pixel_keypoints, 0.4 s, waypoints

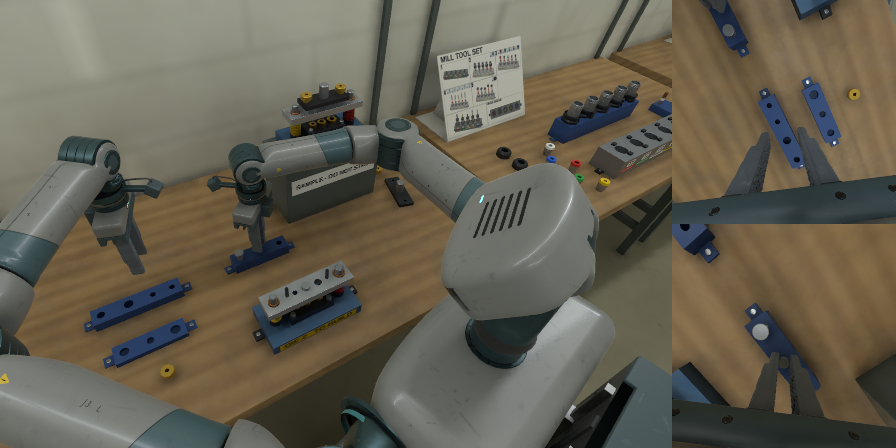R -199 51 1051, -4 69 72, 23 -70 68, 16. L -413 73 850, -5 69 72, 23 71 -67, 41. Base. Camera 862, 5 -69 -72

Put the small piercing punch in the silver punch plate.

R417473489421527495423519485 L284491500 B500500500
